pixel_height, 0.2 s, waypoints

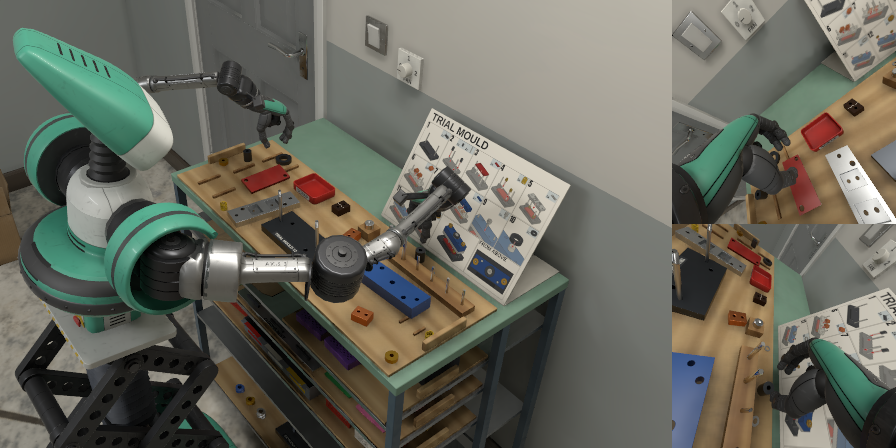R 197 1025 1311, 0 100 0, -24 0 97, 34, tips 16 22 124, 23 71 125, 6 72 124, -10 40 65, -22 39 59. L -151 952 1592, 0 100 -1, -82 0 -57, 34, tips 15 -23 124, 23 -72 125, 6 -72 124, -10 -40 65, -21 -39 59. Base. Camera 1121, 0 61 79, 100 0 0

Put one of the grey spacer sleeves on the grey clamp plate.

R421236077500495499505t499496501i500503500m500502501r500500500l500500501 L266140142500502500506t500504501i500498501m500498501l501500501 B500500500
